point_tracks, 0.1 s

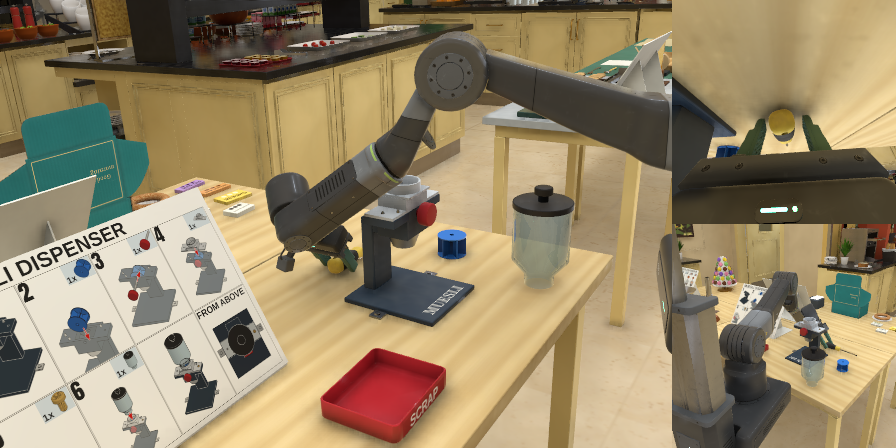R 5 75 1323, 38 52 76, -84 -15 53, 52. Base. Camera 1325, -6 -93 -36
0: (312.9, 229.8, 1.231)
1: (353.2, 264.5, 1.304)
2: (322.8, 257.8, 1.342)
base: (0.000, 0.000, 0.000)

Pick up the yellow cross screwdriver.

0: (313.2, 229.6, 1.232)
1: (344.8, 262.4, 1.315)
2: (331.3, 259.4, 1.331)
